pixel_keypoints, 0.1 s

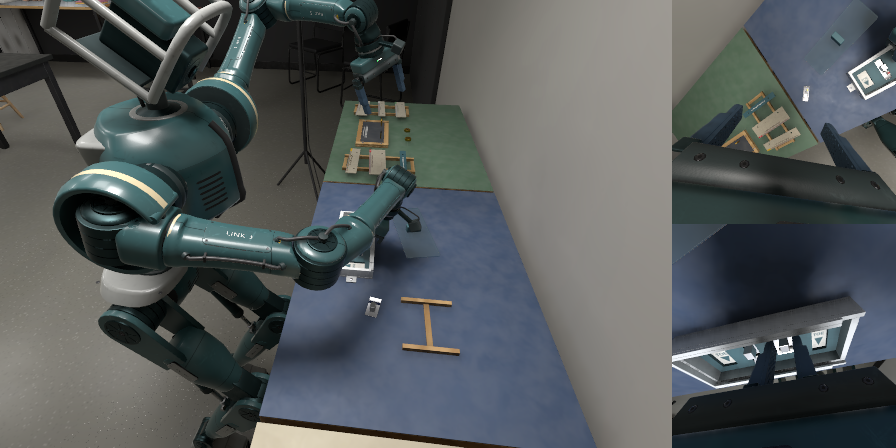R 60 56 934, -37 70 60, -11 61 -78, 24. L 128 -335 982, 34 69 64, -78 59 -23, 110. Base. Camera 645, 0 -79 -62

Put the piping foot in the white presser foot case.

R544478498523522498522539498 L535246502528332502565294502
